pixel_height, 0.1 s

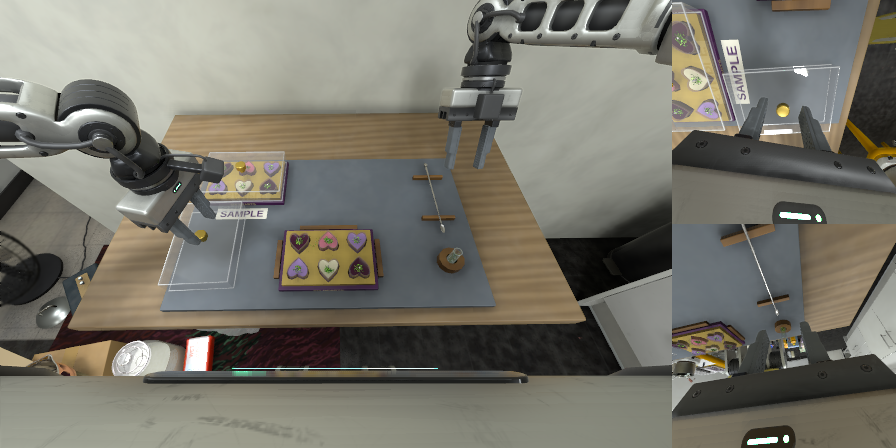R 238 343 351, 1 86 -50, 100 0 1, 44. L -235 379 234, 5 100 0, -24 1 -97, 44. Base. Head 0 58. Camera 479, 0 85 53, 100 0 0

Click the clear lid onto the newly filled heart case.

R464161135500500500500 L192227088501500505500 B500500500
